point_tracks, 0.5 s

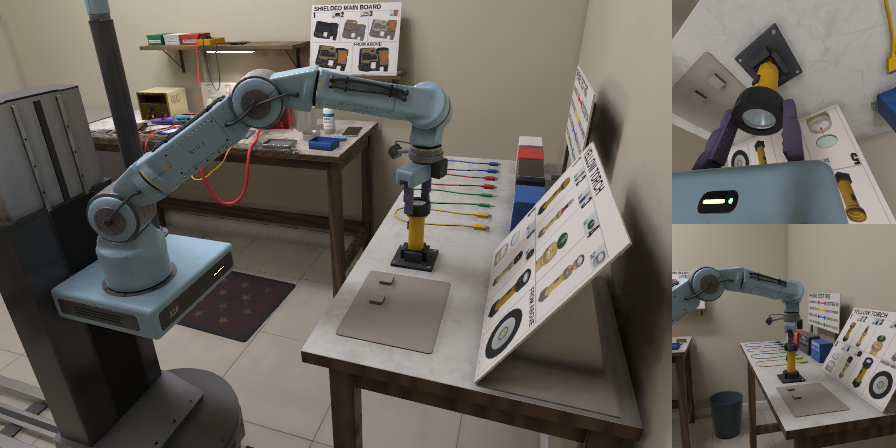R 187 -52 1000, 4 89 44, 66 -36 66, 52. Base. Camera 533, -4 -90 -44
0: (425.4, 143.5, 0.947)
1: (413.5, 203.9, 0.977)
2: (431.7, 193.0, 1.024)
base: (0.000, 0.000, 0.000)

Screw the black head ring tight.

0: (432.1, 146.8, 0.926)
1: (413.6, 202.4, 0.983)
2: (444.9, 202.9, 0.974)
